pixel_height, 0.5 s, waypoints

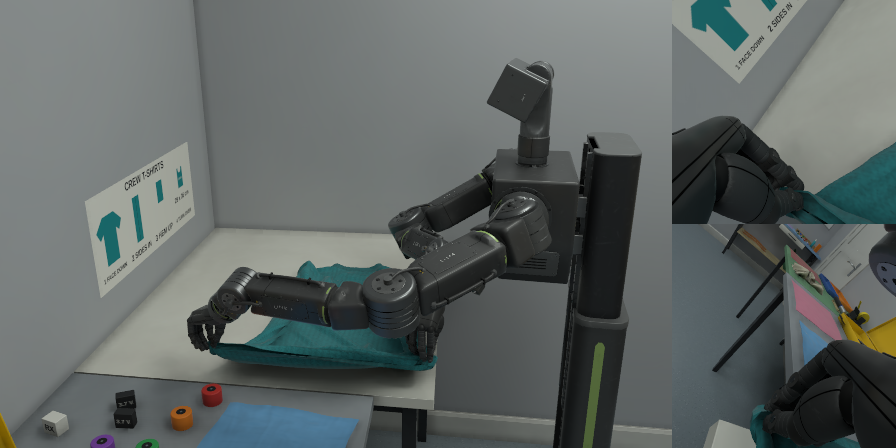R 164 690 1126, -7 99 -13, -47 -15 -87, 0, tips 14 33 105, 19 42 106, 7 43 106, -11 38 102, -23 40 92. L -280 691 1197, -11 99 10, 77 15 -62, 0, tips 12 -32 104, 18 -41 105, 3 -40 106, -11 -38 102, -23 -40 92. Base. Camera 775, -1 34 94, 100 3 0

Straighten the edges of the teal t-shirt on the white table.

R426361071500500500500t504535480i496479490m497489494r500500499l500500500 L209348071500500500500t505468482i497518490m502512494r500500500l500500500 B500500500
